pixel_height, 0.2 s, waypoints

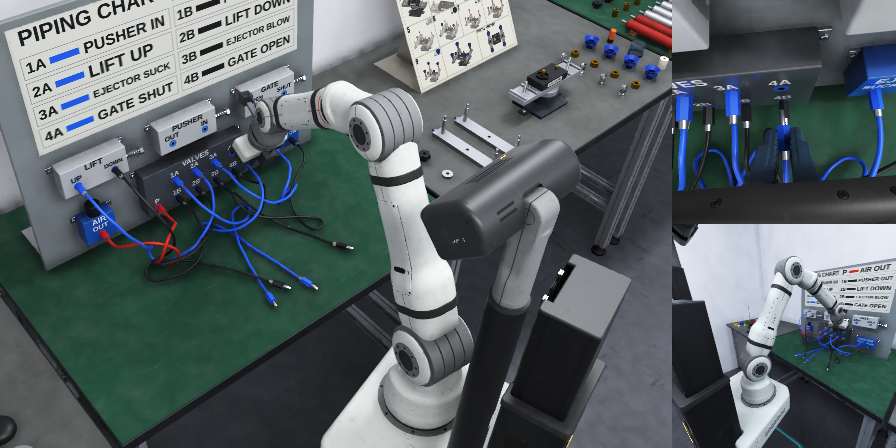R -152 1102 1334, -33 87 37, 75 0 66, 12. Base. Camera 1222, 3 69 72, 100 -4 0

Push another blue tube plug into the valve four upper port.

R244161120499500499489 B500500500
